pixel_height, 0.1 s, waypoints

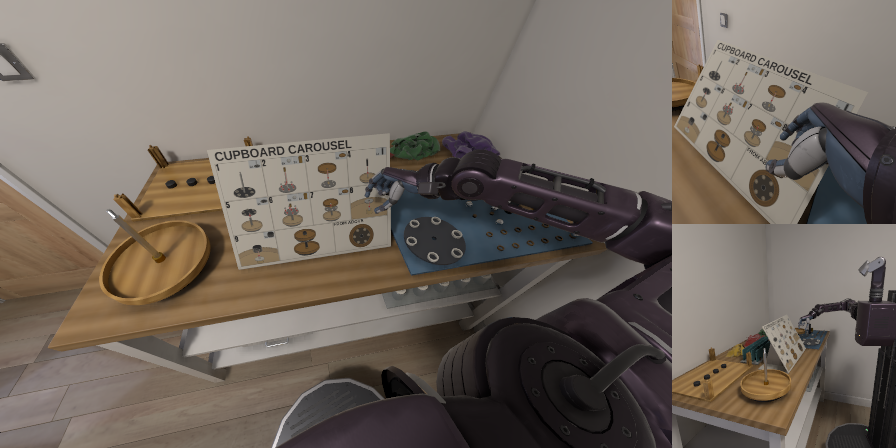R 84 344 371, -52 85 -4, -42 -22 88, 20, tips 13 16 105, 13 62 105, 5 37 62, -8 34 56, -17 33 50. Base. Head -26 49. Camera 527, 0 75 66, 100 0 0

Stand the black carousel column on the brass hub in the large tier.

R408195184494525500501t500500499i500500500m499500500r499500500l500500500 B500500500 E502499
